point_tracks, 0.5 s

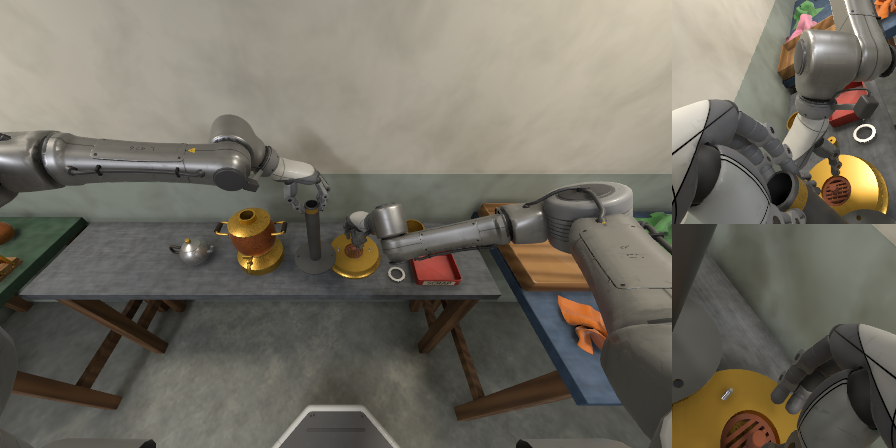R 61 55 780, -2 65 76, -44 -69 58, 34, tips 14 25 134, 25 75 135, 6 76 136, -11 77 131. L -68 -43 600, 9 67 74, -92 34 -18, 29, tips 16 -33 132, 28 -76 134, 5 -79 134, -12 -85 131. Base. Head 0 46. Camera 685, 0 -69 -72
0: (356.7, 215.1, 0.689)
1: (357.4, 245.7, 0.764)
2: (349.5, 233.8, 0.796)
3: (0.014, 0.025, 0.134)
4: (0.025, 0.075, 0.135)
5: (0.006, 0.076, 0.136)
6: (-0.011, 0.077, 0.131)
10: (298.5, 166.5, 0.511)
11: (299.3, 209.2, 0.595)
12: (317.3, 203.1, 0.604)
13: (0.016, -0.033, 0.132)
14: (0.028, -0.076, 0.134)
15: (0.005, -0.079, 0.134)
16: (-0.012, -0.085, 0.131)
base: (0.000, 0.000, 0.000)
head: (0.000, 0.800)

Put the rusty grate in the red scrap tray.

0: (356.8, 219.0, 0.699)
1: (357.3, 248.9, 0.774)
2: (349.5, 236.9, 0.806)
3: (0.015, 0.025, 0.134)
4: (0.025, 0.075, 0.136)
5: (0.006, 0.077, 0.136)
10: (298.5, 165.9, 0.509)
11: (302.0, 207.9, 0.595)
12: (314.7, 203.6, 0.601)
13: (0.021, -0.056, 0.123)
14: (0.025, -0.066, 0.133)
15: (0.005, -0.069, 0.131)
16: (-0.011, -0.085, 0.131)
